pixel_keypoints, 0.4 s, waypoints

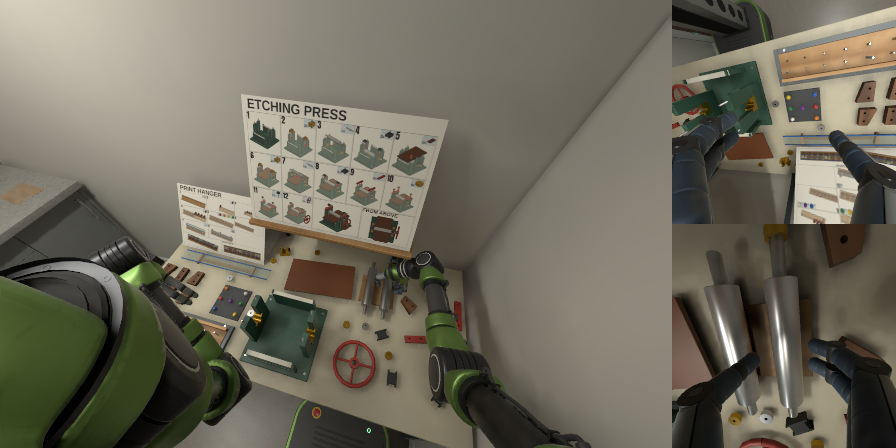R 207 249 983, -12 60 79, 96 28 -7, 52, tips 0 -35 146, 12 34 146, -12 34 146. L -458 193 724, 25 61 75, -83 -26 49, 99, tips 0 59 145, 12 -57 147, -12 -57 147. Base. Camera 1835, 0 -64 -77

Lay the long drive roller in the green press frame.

R559576529540591526559601525t500500500i500499500m500500500 L310568500333584503356610498t500501501i500500500m500500500 B500499500
